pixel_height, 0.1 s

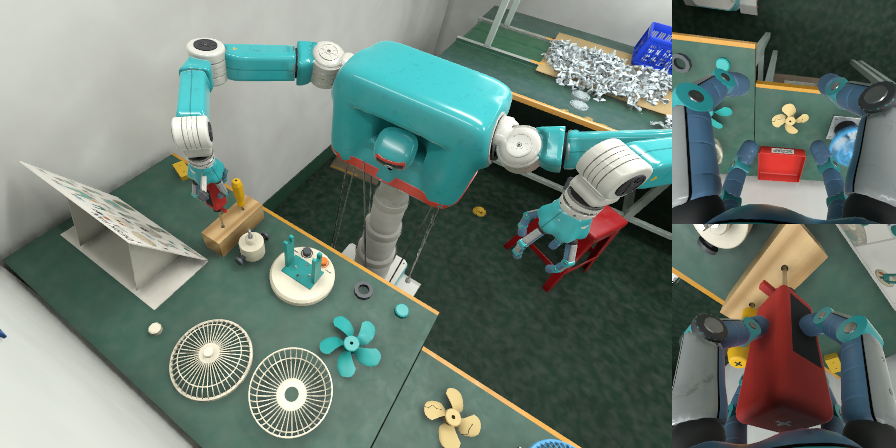R -271 675 637, -4 98 18, -81 -13 57, 35, tips 0 -24 122, 25 0 122, 0 25 122, -24 0 122. L 440 533 389, 0 100 1, 95 0 30, 72, tips 0 42 123, 43 0 123, 0 -43 123, -43 0 123. Base. Camera 901, 6 78 63, 100 -8 0

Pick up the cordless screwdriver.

R211182255500499500485t500530481i458500468m500459468r540500469 L536248367500500500499t500500500i500500500m500500500r500500500 B500500500
